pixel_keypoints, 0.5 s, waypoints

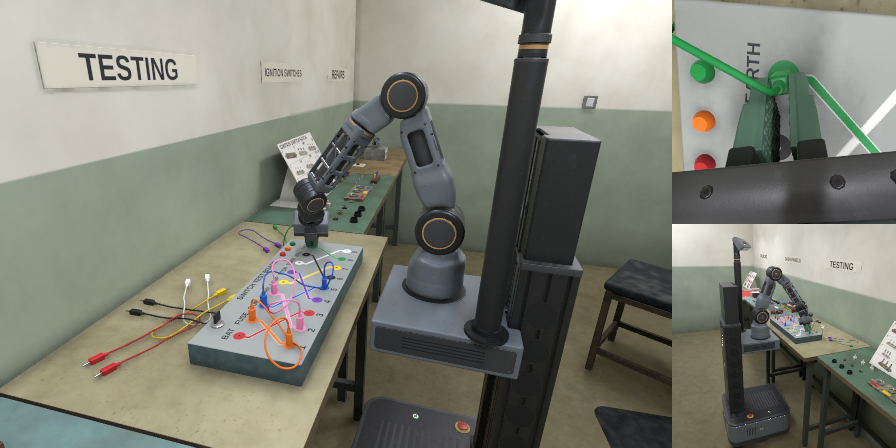R -70 47 1200, -2 64 77, 100 2 0, 11. Base. Camera 532, 2 -94 -34

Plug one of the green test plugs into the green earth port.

R474486502472525501479526501 B500500500
